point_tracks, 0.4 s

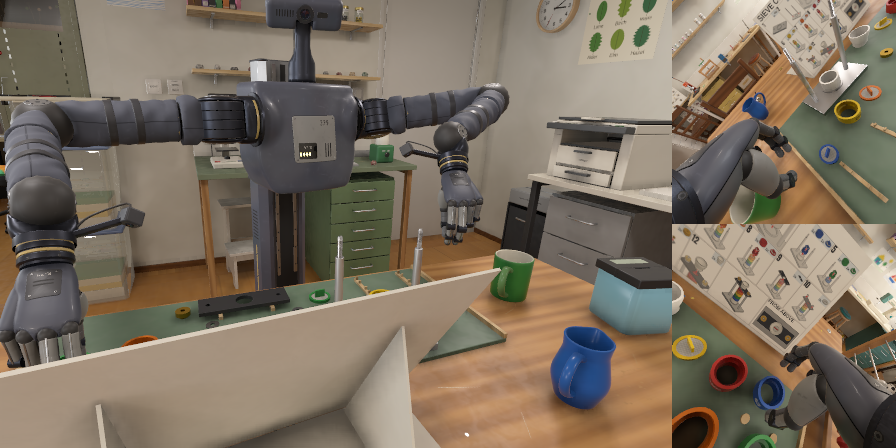R -328 186 477, -2 95 31, 45 28 -85, 66, tips 15 6 124, 23 87 125, 6 87 125, -10 40 66, -21 39 59. L 241 24 814, -3 95 30, -4 -30 95, 27, tips 15 -26 124, 23 -68 125, 7 -68 125, -10 -40 66, -21 -39 60. Base. Camera 411, 2 -95 -31
0: (54.2, 284.8, 0.440)
1: (78.4, 351.4, 0.514)
2: (69.3, 393.6, 0.441)
3: (0.015, 0.006, 0.124)
4: (0.023, 0.087, 0.125)
5: (0.006, 0.087, 0.125)
6: (-0.010, 0.040, 0.066)
7: (-0.021, 0.039, 0.059)
10: (454.4, 178.9, 0.778)
11: (444.1, 230.7, 0.837)
12: (451.3, 237.9, 0.792)
13: (0.015, -0.026, 0.124)
14: (0.023, -0.068, 0.125)
15: (0.007, -0.068, 0.125)
16: (-0.010, -0.040, 0.066)
17: (-0.021, -0.039, 0.060)
base: (0.000, 0.000, 0.000)

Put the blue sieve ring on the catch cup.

0: (51.0, 298.5, 0.444)
1: (75.3, 362.7, 0.518)
2: (65.8, 406.5, 0.444)
6: (-0.010, 0.040, 0.065)
7: (-0.021, 0.040, 0.059)
10: (454.7, 179.0, 0.778)
11: (444.3, 230.7, 0.837)
12: (451.5, 238.0, 0.792)
14: (0.024, -0.069, 0.125)
17: (-0.021, -0.039, 0.059)
